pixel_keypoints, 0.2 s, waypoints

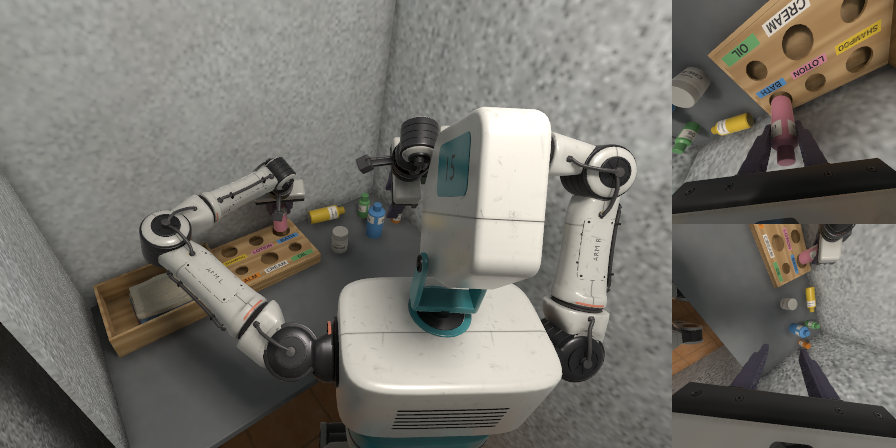R 127 -54 871, -3 32 95, 1 -95 32, 57. L -169 -43 1150, -14 29 95, -98 10 -17, 41. Base. Camera 1666, 4 -75 -66

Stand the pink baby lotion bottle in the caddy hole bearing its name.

R565429500555487500554440500 L436458492427481493444479492 B500500500
